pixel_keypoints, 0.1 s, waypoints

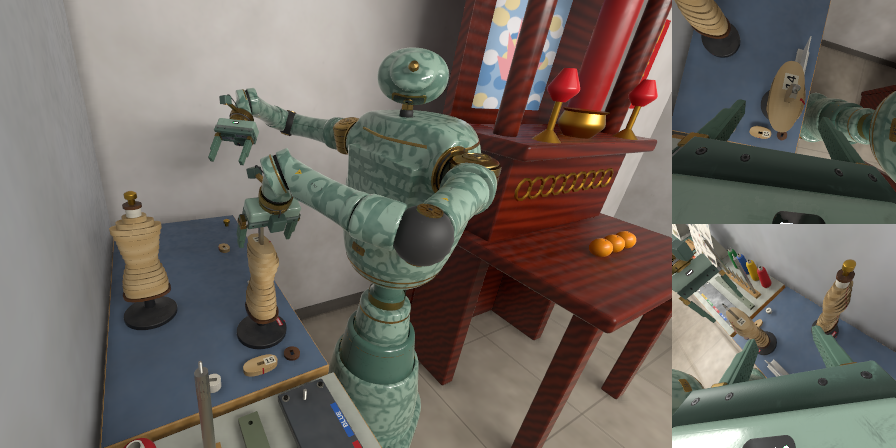R -302 -183 943, -17 89 -42, -99 -14 10, 76. L -166 31 794, -31 62 73, 86 -15 49, 102. Base. Camera 1485, 8 -91 -42

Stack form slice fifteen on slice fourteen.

R403351500406403500376397499 L441504468457544473406560470 B500500500
